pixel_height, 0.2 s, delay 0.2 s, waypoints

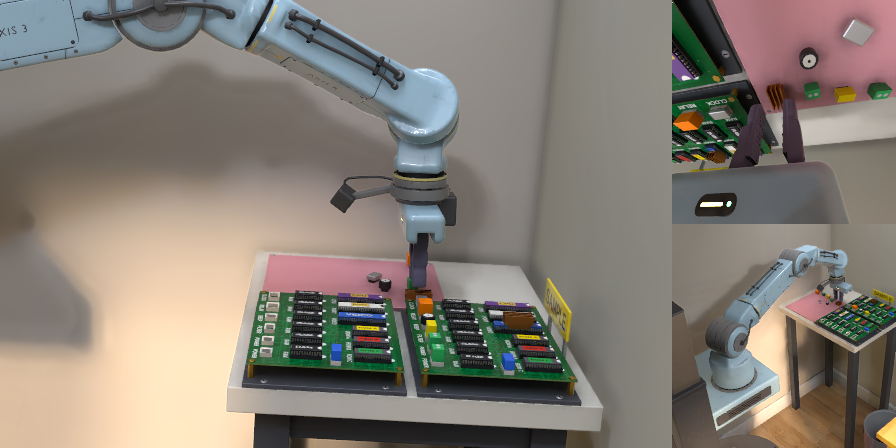R 121 379 1296, 5 100 0, -4 0 100, 21. Camera 416, 2 24 97, 100 -6 0

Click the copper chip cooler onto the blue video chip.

R418274032500500500500
